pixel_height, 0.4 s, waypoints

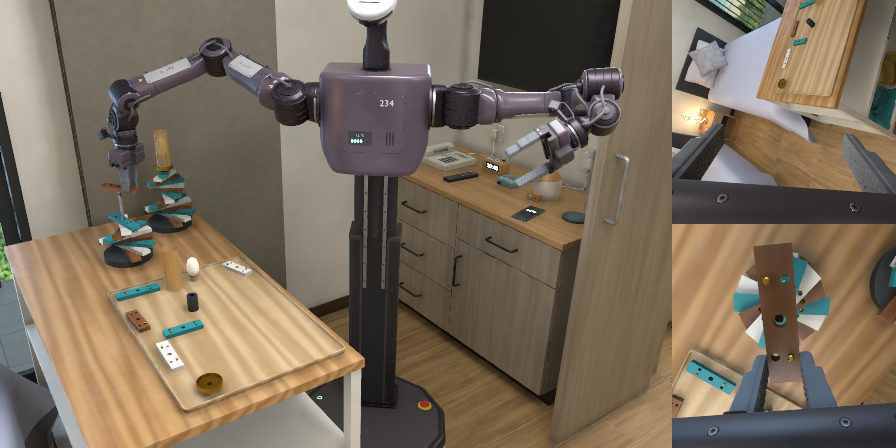R -623 700 1845, -5 100 1, 35 0 94, 29. L 394 478 1362, -86 50 -10, 39 77 51, 110. Base. Camera 951, 0 41 91, 100 0 0

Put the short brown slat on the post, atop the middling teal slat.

R129186246500501500471 L516166473500500500500 B500500500
